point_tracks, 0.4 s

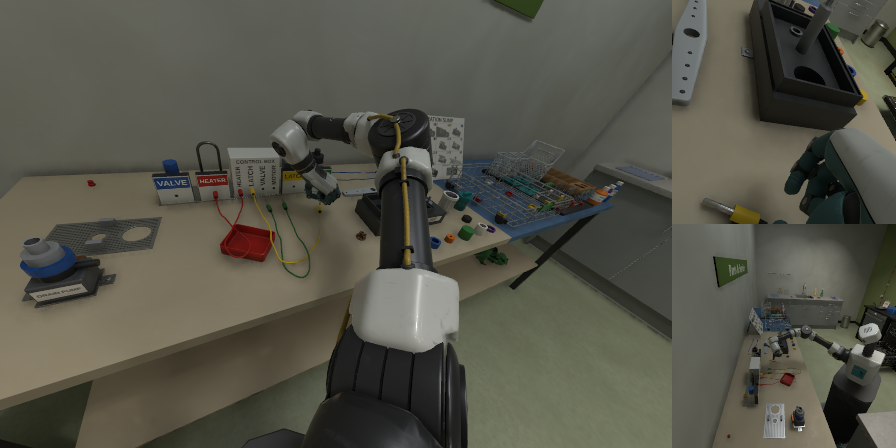R -47 -73 726, -16 66 73, 98 17 6, 12, tips 17 28 106, 18 66 107, 6 43 74, -10 40 66, -22 39 59. Base. Head -67 34. Camera 448, 17 -77 -61
0: (325.1, 169.1, 0.638)
1: (315.4, 199.4, 0.725)
2: (325.2, 201.2, 0.727)
3: (0.017, 0.028, 0.106)
4: (0.018, 0.066, 0.107)
5: (0.006, 0.043, 0.074)
6: (-0.010, 0.040, 0.066)
7: (-0.022, 0.039, 0.059)
base: (0.000, 0.000, 0.000)
head: (-1.171, 0.593)

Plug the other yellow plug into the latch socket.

0: (324.1, 183.4, 0.680)
1: (314.1, 210.3, 0.766)
2: (323.4, 211.4, 0.771)
3: (0.018, 0.028, 0.106)
5: (0.007, 0.044, 0.074)
7: (-0.021, 0.039, 0.059)
